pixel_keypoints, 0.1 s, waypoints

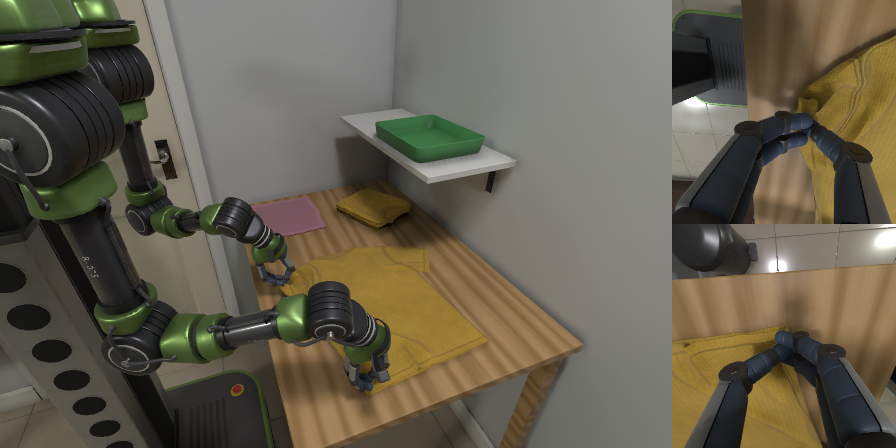R 61 316 712, 3 85 53, -93 21 -30, 0, tips 0 1 142, 12 -1 145, -12 -1 145. L -166 162 957, 3 85 52, 94 -20 26, 0, tips 0 26 148, 12 19 133, -12 19 135. Base. Camera 1457, -3 -85 -52

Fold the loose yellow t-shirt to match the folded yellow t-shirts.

R525678500529734500520739500t500530475i500474482m500474482 L426541500436592500429595501t500490498i500507493m500509491
